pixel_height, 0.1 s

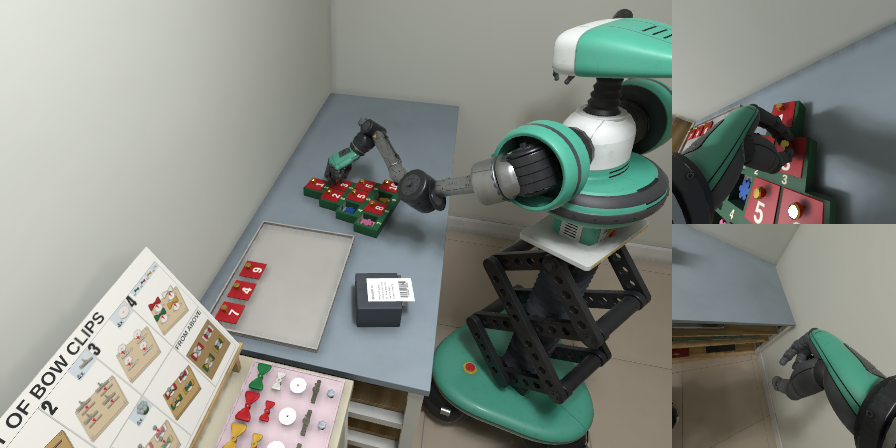R 737 583 1429, 0 100 0, -57 0 82, 10, tips 15 29 124, 15 65 126, 6 44 74, -10 40 66, -22 39 59. L 4 877 1279, -4 100 1, 99 3 13, 9, tips 15 -36 123, 24 -59 126, 7 -61 125, -10 -42 60, -21 -40 54. Base. Camera 928, 0 64 77, 100 0 0

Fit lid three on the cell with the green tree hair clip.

R560077344500500500501t500500500i500500500m500500500r500500499l500500499 L338184033498500499491t500498500i499503498m500504499r500500500l500500500 B500500500
